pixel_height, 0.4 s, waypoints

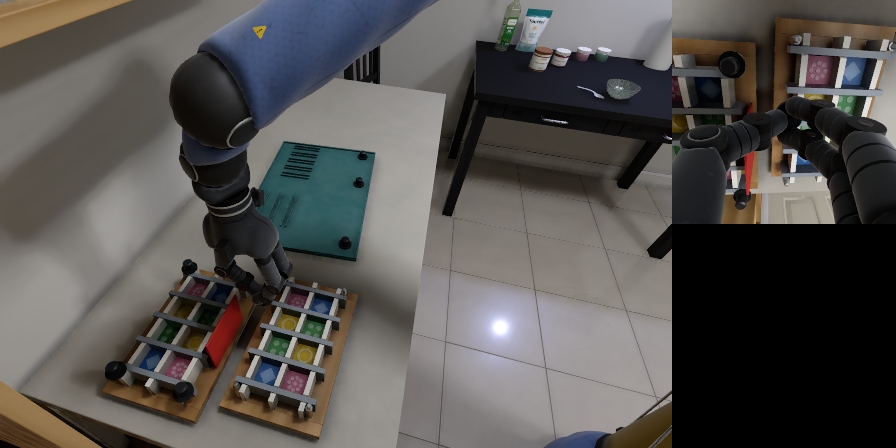R -117 512 361, 9 100 -3, 96 -9 -26, 0, tips 0 -8 174, 15 11 178, -15 4 175. Base. Camera 623, 2 70 71, 100 -3 0

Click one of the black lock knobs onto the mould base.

R235337122501500502500t500513494i500485493m500493497 B500500500
